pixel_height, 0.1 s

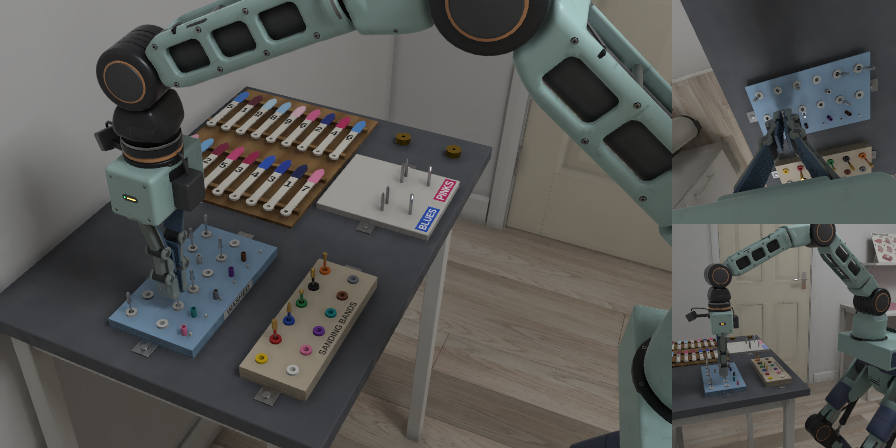R -183 628 693, 0 100 0, 42 0 91, 3. Base. Camera 686, 1 61 79, 100 -2 0

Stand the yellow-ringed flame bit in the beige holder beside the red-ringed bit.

R175266086500500500497
